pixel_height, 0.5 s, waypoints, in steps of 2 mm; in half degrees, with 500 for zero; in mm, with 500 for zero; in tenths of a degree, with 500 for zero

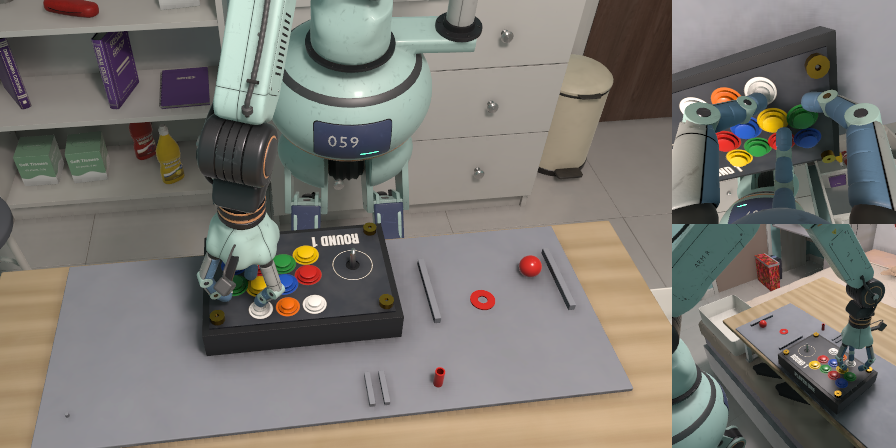R -121 715 602, -6 100 4, -78 -7 62, 39, tips 0 -27 146, 24 14 146, -24 14 147. Base. Camera 1583, 0 70 71, 100 -1 0

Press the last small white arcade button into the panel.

R246295423500500500503t500496502i500500500m500500500 B500500500
